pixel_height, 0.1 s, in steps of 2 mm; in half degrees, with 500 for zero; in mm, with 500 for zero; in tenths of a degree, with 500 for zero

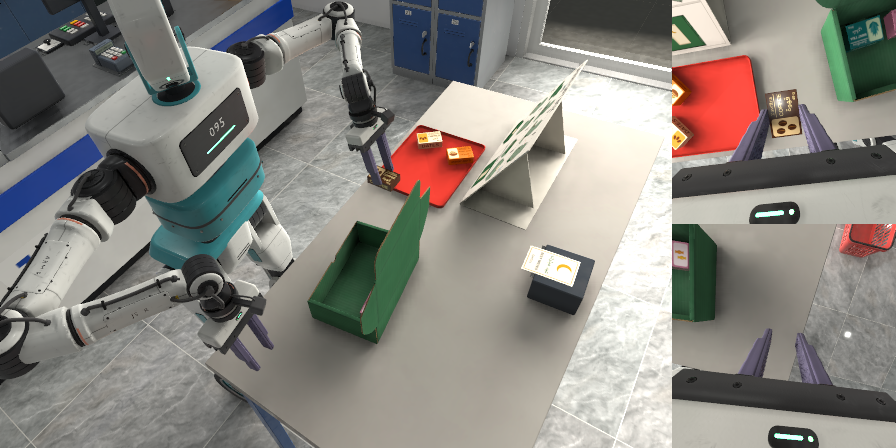R -263 896 437, 15 98 -8, -47 0 -88, 40. L 21 899 943, 20 97 -13, -58 1 -81, 50. Base. Camera 1818, -9 75 65, 99 12 0

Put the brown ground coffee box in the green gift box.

R259353461500500500500 L377188462499495501487 B500500500
